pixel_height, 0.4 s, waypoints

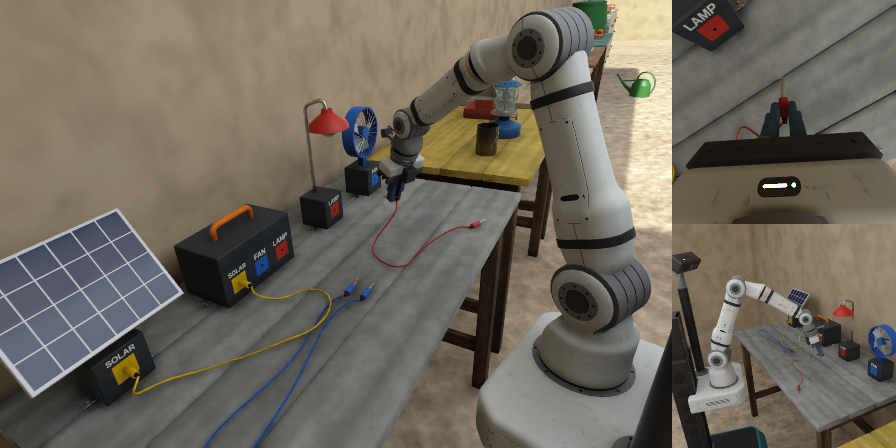R 115 477 1060, -17 94 29, 86 0 52, 12. Base. Camera 581, -4 46 89, 100 8 0

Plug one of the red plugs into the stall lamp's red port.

R358211055516447514488 B500500500
